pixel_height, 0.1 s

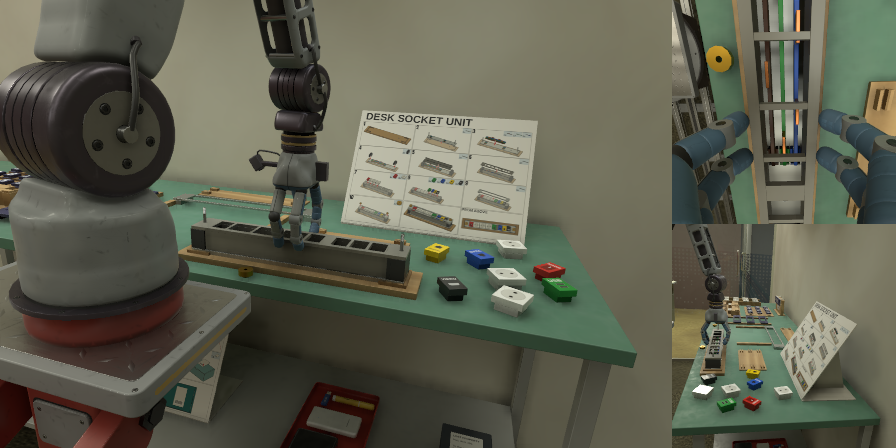R -59 256 741, 0 100 0, 29 0 96, 58, tips 18 -37 146, 18 37 147, -18 37 146, -18 -37 147. Base. Camera 322, 1 30 95, 100 -4 0

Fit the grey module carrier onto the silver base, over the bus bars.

R296234066500500500505t500498500i500503500m500503500r500497500
